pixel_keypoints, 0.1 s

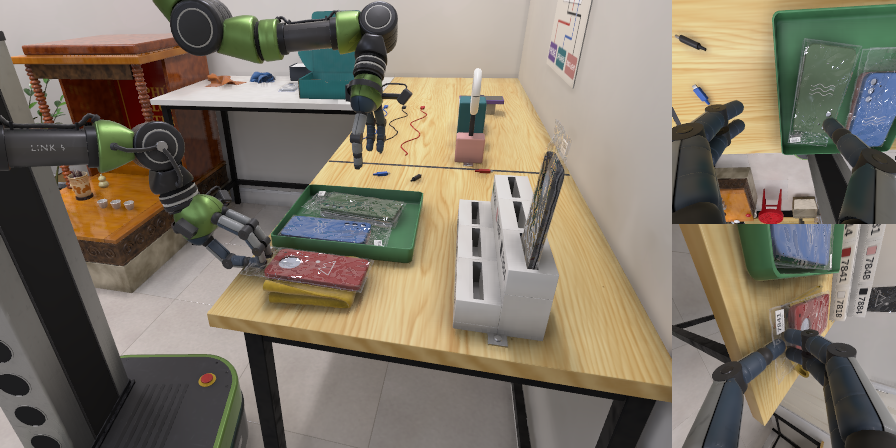R -126 56 708, 82 56 5, 50 -68 -53, 0, tips 0 -7 145, 12 8 146, -12 8 146. L 63 -146 883, 3 88 47, -38 45 -81, 87, tips 0 53 145, 12 -52 147, -12 -52 147. Base. Camera 1203, -4 -88 -47

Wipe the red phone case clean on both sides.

R352497476411568480417556479t500527483i500477488m500477488 L530302501t500500500i500500500m500500500 B500500500
